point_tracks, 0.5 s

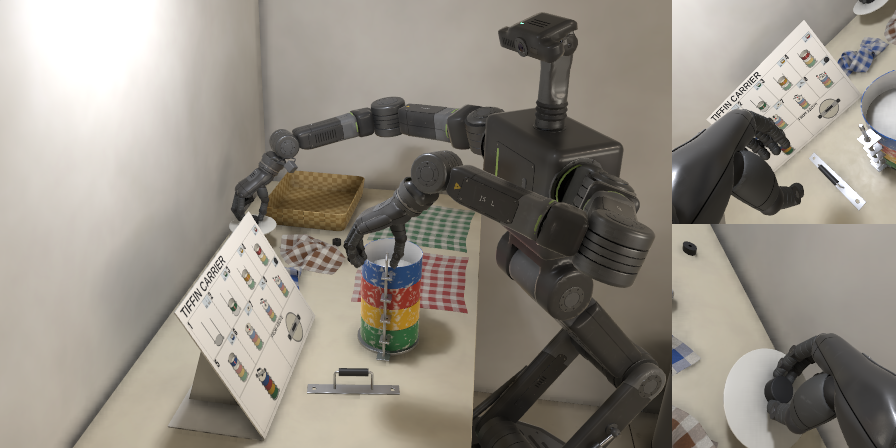R -229 -16 1975, 0 90 44, -92 17 -36, 25, tips 15 25 124, 24 65 125, 5 66 125, -10 43 56, -22 42 51. L 78 64 1343, 0 89 45, 94 15 -31, 45, tips 15 -17 124, 21 -77 125, 4 -77 125, -13 -77 121, -28 -79 109. Base. Camera 954, 0 -90 -44
0: (249.2, 176.6, 1.923)
1: (259.2, 215.8, 1.984)
2: (243.3, 218.6, 1.967)
3: (0.015, 0.025, 0.124)
4: (0.024, 0.065, 0.125)
5: (0.005, 0.066, 0.125)
6: (-0.010, 0.043, 0.056)
7: (-0.022, 0.042, 0.051)
10: (378.4, 199.0, 1.289)
11: (393.7, 260.5, 1.333)
12: (360.2, 254.7, 1.353)
13: (0.015, -0.017, 0.124)
14: (0.021, -0.077, 0.125)
15: (0.004, -0.077, 0.125)
16: (-0.013, -0.077, 0.121)
17: (-0.028, -0.079, 0.109)
base: (0.000, 0.000, 0.000)

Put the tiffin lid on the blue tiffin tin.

0: (253.6, 171.2, 1.908)
1: (261.0, 211.3, 1.967)
2: (250.4, 213.3, 1.955)
3: (0.018, 0.053, 0.115)
4: (0.022, 0.050, 0.120)
5: (0.005, 0.055, 0.120)
6: (-0.011, 0.043, 0.056)
10: (378.4, 199.0, 1.290)
11: (393.8, 260.6, 1.333)
12: (360.0, 254.6, 1.353)
13: (0.015, -0.016, 0.124)
